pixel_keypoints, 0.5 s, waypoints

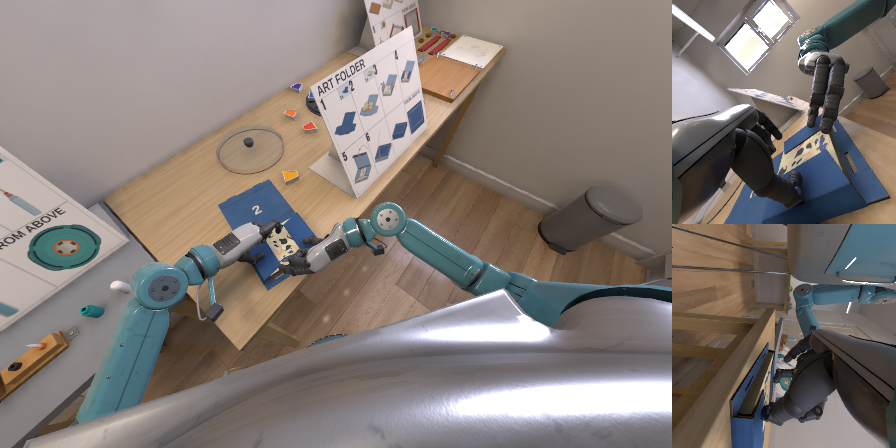R -92 70 526, -75 4 66, -53 57 -63, 50, tips 11 3 124, 15 91 125, 6 44 74. L -154 46 538, 32 12 94, -57 81 9, 37, tips 15 -11 114, 15 -82 114, 6 -44 75. Base. Camera 527, 0 -51 -86

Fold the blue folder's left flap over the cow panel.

R498549524471532526451563516t531494498i500500500m500500501 L395524502426544502440512501t499503501i500500500m500499500 B500500500
